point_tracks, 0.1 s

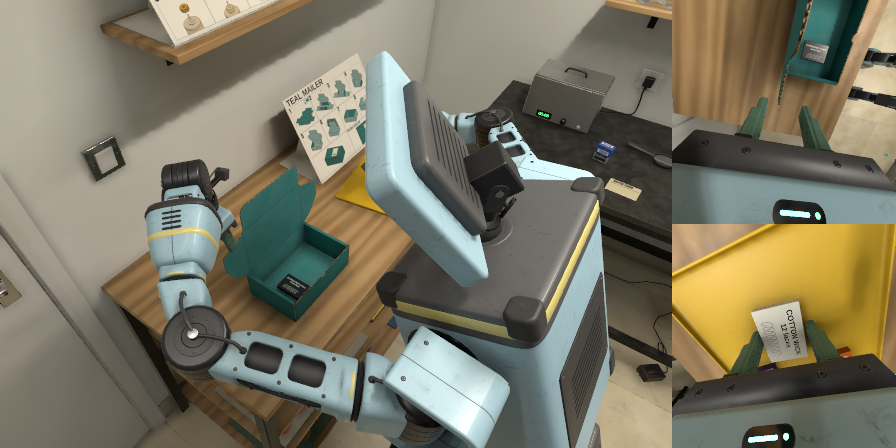R 152 -121 1498, 0 70 72, -84 -39 38, 60. L -251 37 1000, 11 56 82, 82 42 -40, 45. Base. Camera 1802, 1 -70 -72
0: (383.6, 157.7, 1.412)
1: (391.6, 191.0, 1.483)
2: (370.5, 182.4, 1.513)
10: (202.6, 207.7, 0.902)
11: (232.3, 246.0, 0.987)
12: (211.4, 233.4, 1.013)
base: (0.000, 0.000, 0.000)

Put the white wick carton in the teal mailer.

0: (383.6, 157.9, 1.413)
1: (391.1, 191.1, 1.484)
2: (370.8, 182.8, 1.513)
10: (202.6, 207.6, 0.902)
11: (232.2, 245.9, 0.987)
12: (211.3, 233.3, 1.013)
base: (0.000, 0.000, -0.001)
